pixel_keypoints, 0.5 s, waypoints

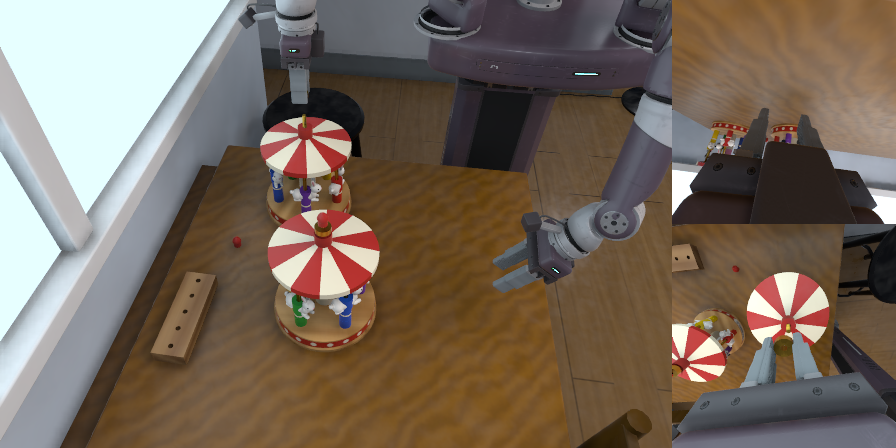R -66 -248 960, 0 69 73, 6 -72 69, 26. L 304 90 933, -57 47 68, -21 72 -67, 42. Base. Camera 829, 0 -68 -73

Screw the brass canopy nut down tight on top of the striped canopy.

R463235532467326540467317520 L720530500664594500663554500 B500500500
